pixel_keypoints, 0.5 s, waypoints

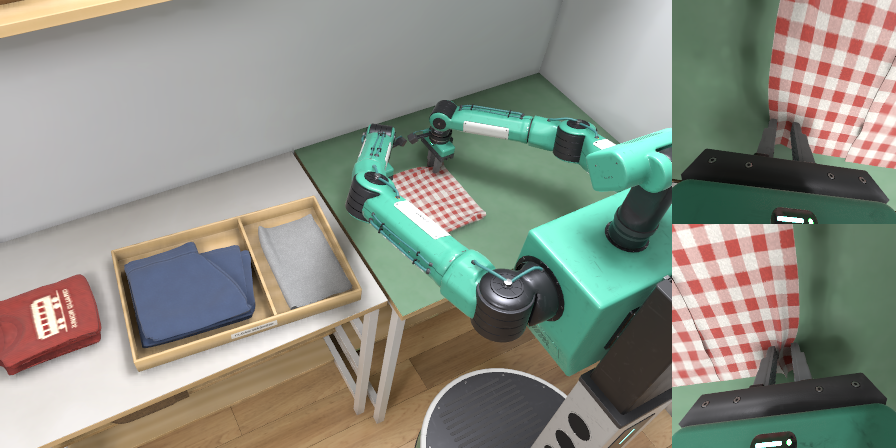R 311 -184 1960, -2 64 77, -47 -69 55, 21. L 120 -112 1892, -2 64 77, 47 69 -55, 21. Base. Camera 2166, 3 -64 -76

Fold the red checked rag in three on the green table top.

R602374500599420501594411498 L542406499541452501536443497
